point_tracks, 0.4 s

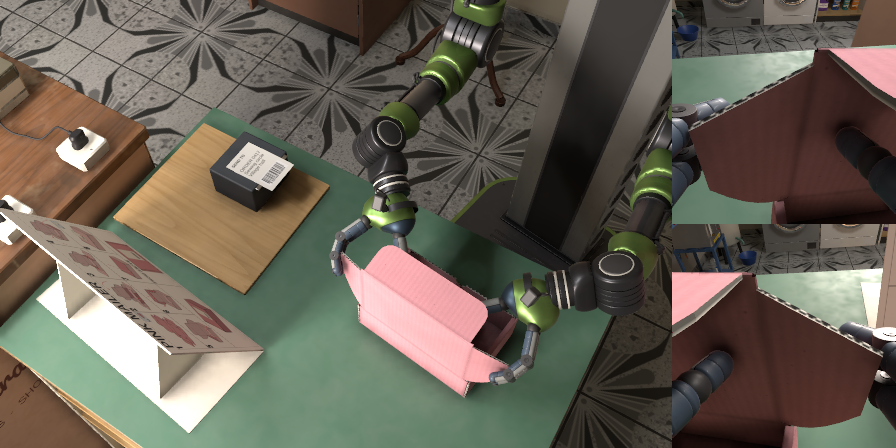R 41 86 1171, -43 89 -14, -88 -38 29, 61, tips 0 -39 145, 12 39 147, -12 40 147. L 221 205 1083, -70 72 -1, -65 -62 45, 61, tips 0 39 145, 12 -38 146, -12 -39 147. Base. Camera 1989, -4 -55 -83
0: (389.9, 210.3, 1.187)
1: (381.7, 284.5, 1.159)
2: (338.4, 265.0, 1.182)
3: (0.000, -0.039, 0.145)
4: (0.012, 0.039, 0.147)
5: (-0.012, 0.040, 0.147)
10: (532.9, 300.1, 1.084)
11: (459.8, 338.0, 1.101)
12: (498.4, 375.0, 1.065)
13: (0.000, 0.039, 0.145)
14: (0.012, -0.038, 0.146)
15: (-0.012, -0.039, 0.147)
base: (0.000, 0.000, 0.000)

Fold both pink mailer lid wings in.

0: (415.8, 216.4, 1.179)
1: (385.7, 285.3, 1.158)
2: (351.7, 255.7, 1.191)
3: (0.000, -0.040, 0.146)
4: (0.012, 0.038, 0.147)
5: (-0.012, 0.037, 0.147)
10: (514.8, 278.1, 1.107)
11: (457.2, 334.2, 1.105)
12: (504.4, 358.7, 1.079)
13: (0.000, 0.039, 0.146)
14: (0.012, -0.037, 0.146)
15: (-0.012, -0.038, 0.147)
